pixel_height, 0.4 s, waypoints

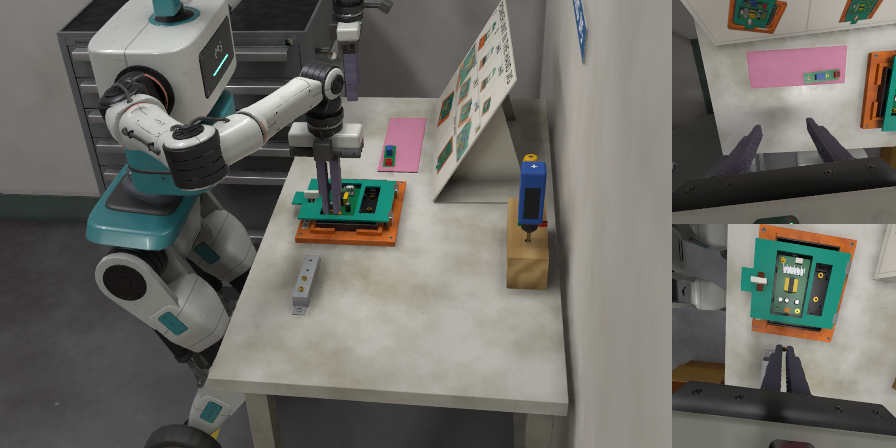R -73 900 1357, -1 100 0, 99 1 -17, 8. L -22 873 1805, 0 100 0, -7 0 -100, 82. Base. Camera 1000, -4 57 82, 100 7 0

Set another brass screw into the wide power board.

R346195081501500500498 L353086128500500500500 B500500500
